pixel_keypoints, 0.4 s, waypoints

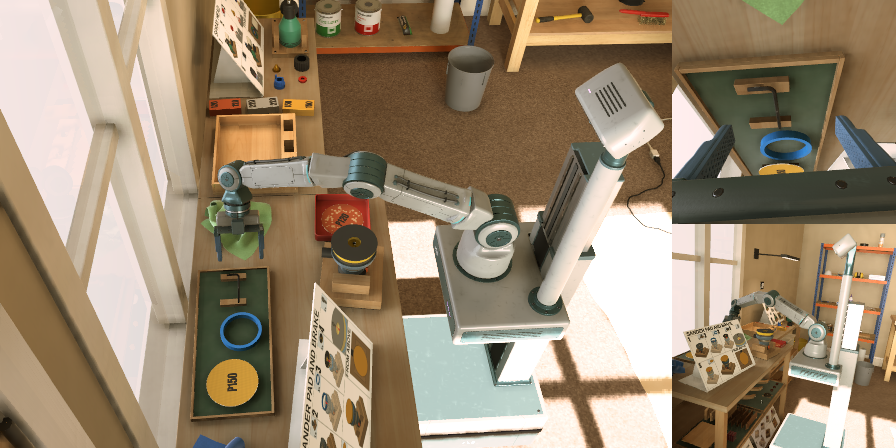R -258 84 1789, 1 94 35, 99 -5 10, 100. Base. Camera 1530, 2 -64 -77

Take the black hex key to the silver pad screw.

R397494503377557503422553503
